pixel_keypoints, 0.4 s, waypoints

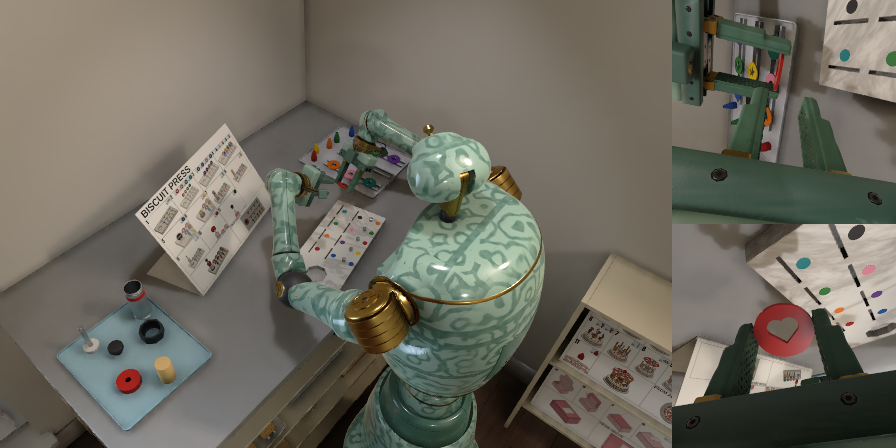R 27 -123 1633, -42 84 35, 65 55 -53, 45. L -27 -110 1561, 56 -3 83, -42 85 31, 26. Base. Camera 1215, 2 -68 -73

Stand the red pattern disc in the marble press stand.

R521389496499435491511448496 L465441500 B500500500
